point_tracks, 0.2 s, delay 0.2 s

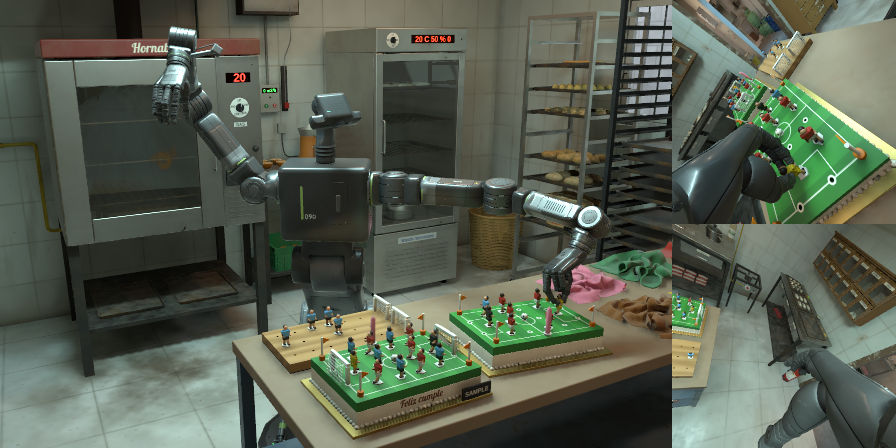R -413 -281 1668, 1 96 27, -12 27 -96, 96, tips 15 -12 123, 21 106 124, 4 106 125, -13 107 122, -28 104 102. L 590 198 1673, 8 99 9, 98 -9 20, 7, tips 15 -35 124, 23 -57 125, 7 -56 126, -11 -42 56, -22 -42 51. Base. Camera 756, -1 -96 -26
0: (174.9, 69.7, 1.636)
1: (186.1, 114.3, 1.723)
2: (170.2, 118.8, 1.612)
3: (0.015, -0.012, 0.123)
4: (0.021, 0.106, 0.124)
5: (0.004, 0.106, 0.125)
6: (-0.013, 0.107, 0.122)
7: (-0.028, 0.104, 0.102)
10: (555.7, 253.1, 1.663)
11: (562.4, 297.3, 1.676)
12: (553.2, 298.5, 1.671)
13: (0.015, -0.035, 0.124)
14: (0.023, -0.057, 0.125)
15: (0.007, -0.056, 0.126)
16: (-0.011, -0.042, 0.056)
17: (-0.022, -0.042, 0.051)
base: (0.000, 0.000, 0.000)

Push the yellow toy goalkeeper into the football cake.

0: (174.8, 69.7, 1.636)
1: (186.1, 114.2, 1.723)
2: (170.2, 118.8, 1.612)
10: (555.5, 254.2, 1.664)
11: (561.0, 298.5, 1.677)
12: (554.2, 299.4, 1.673)
13: (0.017, -0.050, 0.118)
14: (0.022, -0.049, 0.122)
15: (0.006, -0.048, 0.122)
16: (-0.011, -0.043, 0.056)
